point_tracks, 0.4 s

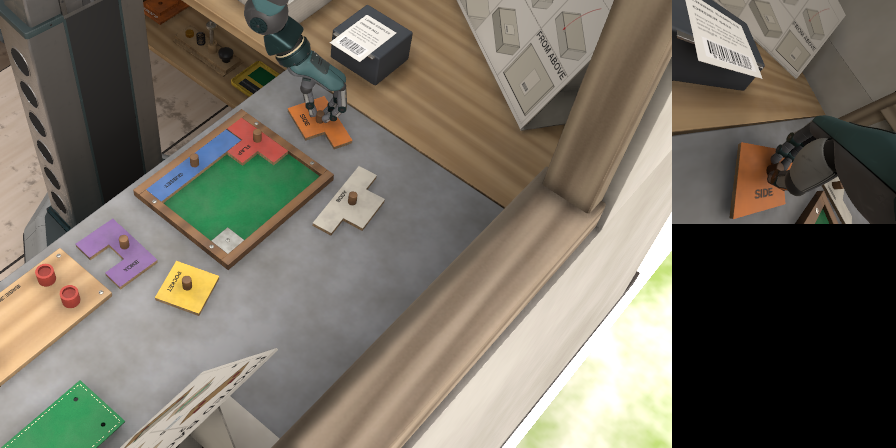R -28 -211 1747, -11 68 73, 98 19 -3, 9, tips 15 33 125, 25 56 126, 7 58 126. Base. Camera 1311, 7 -60 -80
0: (326.6, 59.6, 1.660)
1: (312.6, 109.6, 1.748)
2: (327.6, 112.5, 1.747)
3: (0.015, 0.033, 0.125)
4: (0.025, 0.056, 0.126)
5: (0.007, 0.058, 0.126)
base: (0.000, 0.000, 0.000)

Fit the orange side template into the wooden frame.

0: (317.5, 72.9, 1.639)
1: (315.2, 109.1, 1.749)
2: (323.9, 114.1, 1.743)
3: (0.016, 0.037, 0.124)
4: (0.024, 0.053, 0.125)
5: (0.007, 0.055, 0.125)
